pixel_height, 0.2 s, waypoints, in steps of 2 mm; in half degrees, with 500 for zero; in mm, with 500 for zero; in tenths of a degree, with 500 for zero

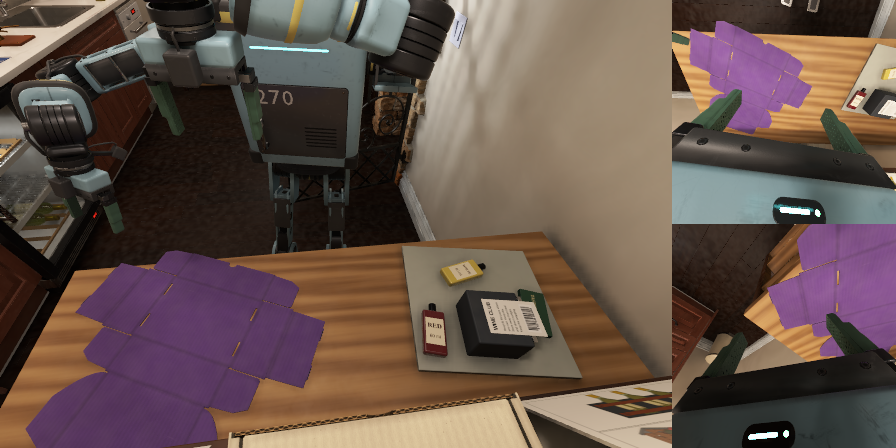R -520 495 455, -10 97 -22, 94 1 -35, 110. L -172 236 404, 0 100 0, 100 0 -8, 110. Base. Camera 1495, 2 74 67, 100 -2 0

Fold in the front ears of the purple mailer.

R108228495494496502500 L215126630 B500500500
